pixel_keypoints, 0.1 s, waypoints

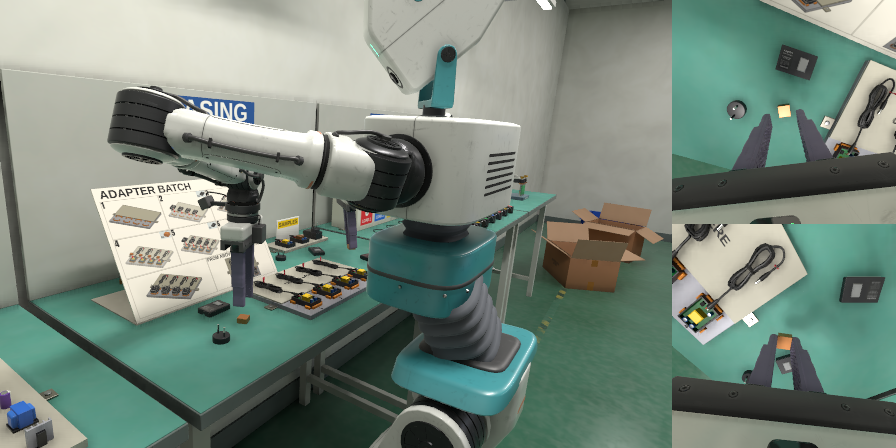R 49 59 1324, 8 96 27, -22 -24 94, 21. L -197 153 909, -5 97 23, 13 -22 97, 39. Base. Camera 1227, 5 -97 -23

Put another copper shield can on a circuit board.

R520481424520545420524541414 L407525500411598500402614500 B500500500
